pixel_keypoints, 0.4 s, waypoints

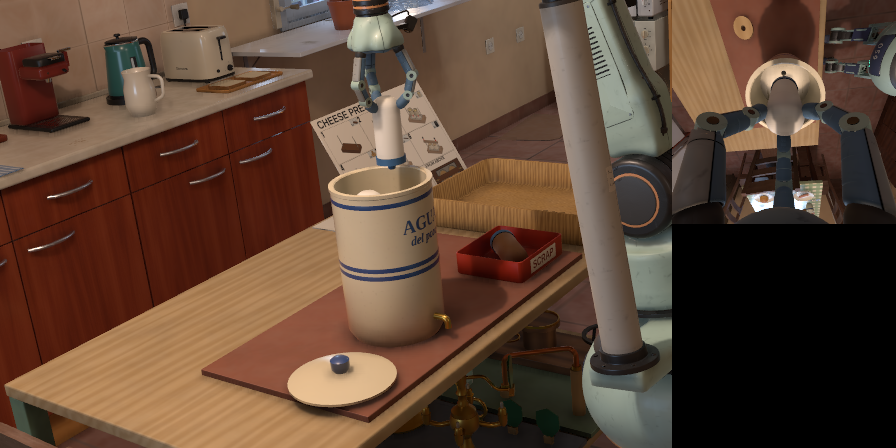R 78 -207 1783, 13 94 33, 25 29 -92, 39, tips 0 -29 146, 27 16 146, -20 11 146. Base. Camera 814, -13 -94 -32

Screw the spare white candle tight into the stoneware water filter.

R542287516547384513554392521t500520492i476484487m524488486
